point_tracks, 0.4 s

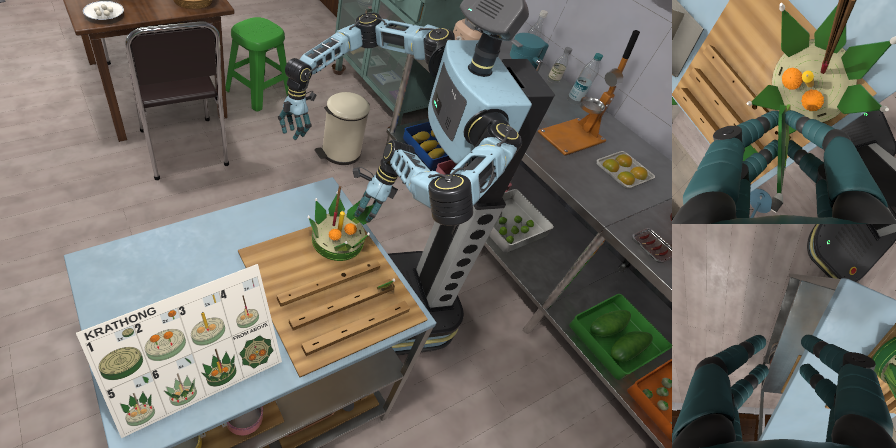R -148 -325 1757, -12 77 63, 73 49 -47, 36, tips 19 -26 131, 19 26 131, -19 26 131, -19 -26 131. L 84 -30 1490, -40 73 56, 22 -51 83, 1, tips 19 7 131, 19 -10 131, -19 -9 131, -19 7 130. Base. Camera 2076, 11 -65 -75
0: (295.4, 99.0, 1.682)
1: (287.4, 127.4, 1.770)
2: (298.5, 133.8, 1.744)
3: (0.019, -0.026, 0.131)
4: (0.019, 0.026, 0.131)
5: (-0.019, 0.026, 0.131)
6: (-0.019, -0.026, 0.131)
10: (381.3, 181.9, 1.423)
11: (363.8, 211.3, 1.499)
12: (362.6, 214.8, 1.482)
13: (0.019, 0.007, 0.131)
14: (0.019, -0.010, 0.131)
15: (-0.019, -0.009, 0.131)
16: (-0.019, 0.007, 0.130)
base: (0.000, 0.000, 0.000)

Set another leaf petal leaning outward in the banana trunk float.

0: (295.4, 98.9, 1.682)
1: (287.4, 127.3, 1.770)
2: (298.5, 133.8, 1.744)
5: (-0.019, 0.025, 0.131)
6: (-0.019, -0.025, 0.131)
10: (384.3, 180.9, 1.499)
11: (369.2, 213.2, 1.559)
12: (364.4, 212.9, 1.547)
13: (0.019, -0.009, 0.123)
14: (0.019, 0.017, 0.116)
15: (-0.019, 0.016, 0.116)
16: (-0.019, -0.015, 0.117)
